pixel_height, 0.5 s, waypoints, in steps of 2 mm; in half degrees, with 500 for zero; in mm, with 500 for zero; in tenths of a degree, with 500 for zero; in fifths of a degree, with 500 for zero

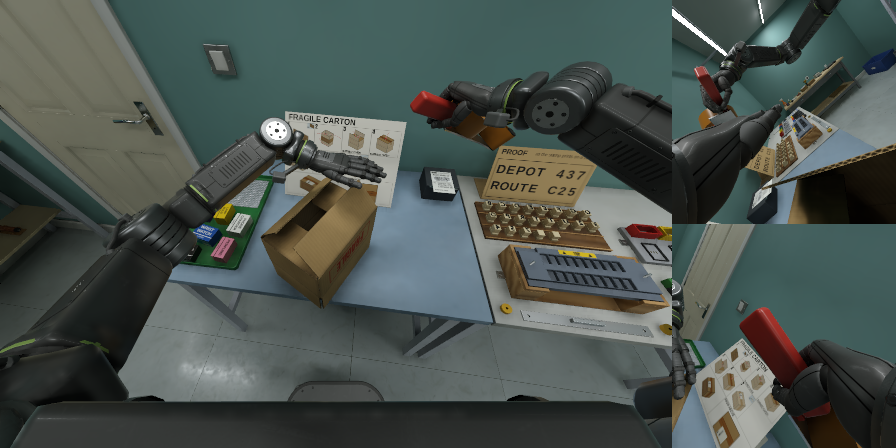R 200 254 460, -37 86 34, -32 -46 83, 0, tips 15 34 101, 18 44 104, 3 40 103, -10 46 100, -23 50 91. L 31 399 405, 45 88 -10, -87 47 18, 25, tips 47 -87 62, 23 -120 81, 3 -129 86, -15 -122 82, -33 -103 72. Base. Head 0 52. Camera 1529, 0 79 61, 100 0 0

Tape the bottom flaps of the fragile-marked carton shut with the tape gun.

R415068674512550578500t500528485i498479489m501498498r500497498l503495498 L350191565501501499500t500500500i500500500m499500500r500500500l500500500 B500500500 E501500
